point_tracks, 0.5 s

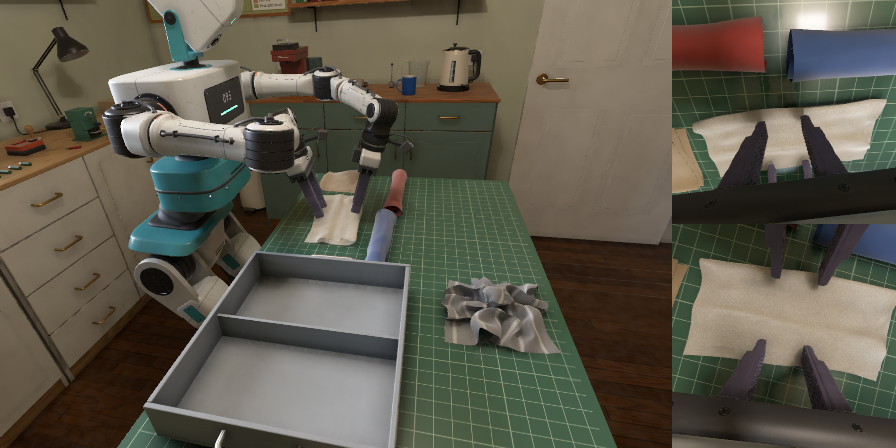R -45 -44 1049, 35 83 44, -11 50 -86, 48. L 58 -56 1023, -21 83 51, -12 50 -86, 46. Base. Camera 508, -5 -86 -50
0: (302.9, 170.1, 0.997)
1: (321.1, 202.1, 1.079)
2: (317.5, 213.4, 1.020)
10: (366.8, 163.3, 0.961)
11: (355.0, 208.4, 0.994)
12: (356.6, 197.6, 1.051)
base: (0.000, 0.000, 0.000)

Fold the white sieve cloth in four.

0: (305.5, 173.0, 1.000)
1: (323.4, 204.6, 1.082)
2: (319.9, 216.0, 1.024)
10: (366.8, 163.2, 0.961)
11: (355.0, 208.3, 0.994)
12: (356.6, 197.5, 1.051)
